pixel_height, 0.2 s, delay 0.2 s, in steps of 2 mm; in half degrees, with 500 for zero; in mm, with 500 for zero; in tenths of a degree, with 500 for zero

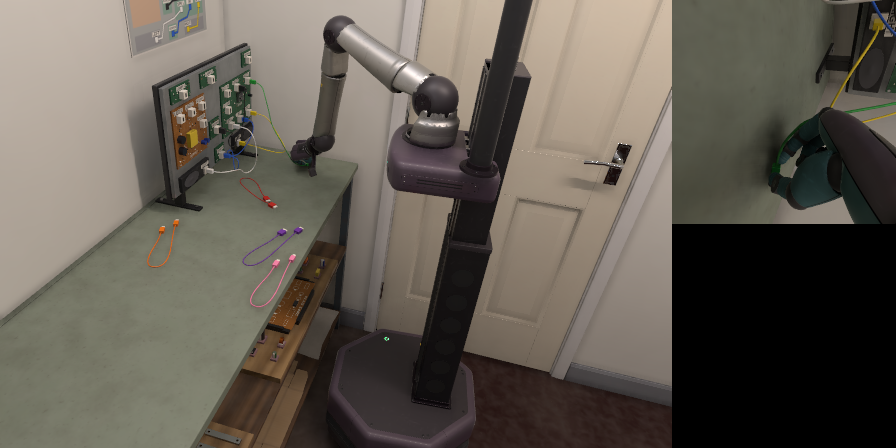R -56 801 1682, 27 68 68, -96 10 28, 4, tips 15 34 124, 16 60 125, 6 44 73, -10 40 65, -21 39 58. Base. Camera 1667, 4 53 85, 100 -7 0

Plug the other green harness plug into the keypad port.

R305163432500525516503t500497500i500502500m500500501r500500501l501500502
